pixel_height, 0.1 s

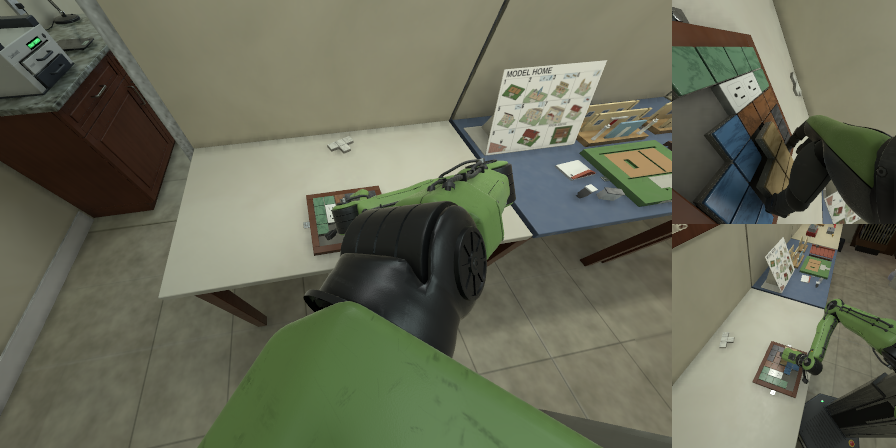R 109 602 420, 57 81 14, -18 -4 98, 46, tips 14 5 124, 17 89 125, 6 45 63, -10 43 56. Base. Head -59 58. Camera 649, 0 85 53, 100 0 0

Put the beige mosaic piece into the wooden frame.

R368213045500500500485t502531496i501469496m500500500r500500500 B500500500
